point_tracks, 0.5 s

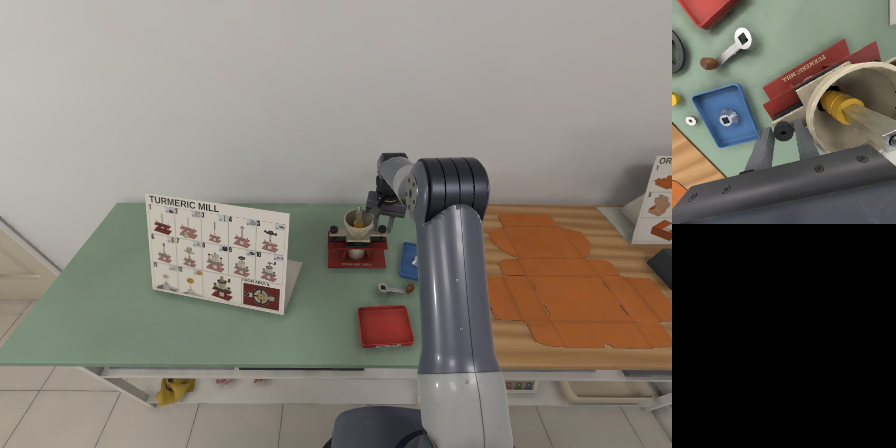R 143 11 896, 0 70 72, -97 -16 15, 30. Base. Camera 781, 0 -70 -71
0: (386.6, 196.9, 0.810)
1: (389.6, 227.9, 0.892)
2: (373.4, 225.2, 0.900)
base: (0.000, 0.000, 0.000)

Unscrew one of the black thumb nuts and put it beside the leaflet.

0: (386.6, 197.0, 0.810)
1: (384.8, 232.4, 0.879)
2: (378.7, 221.1, 0.912)
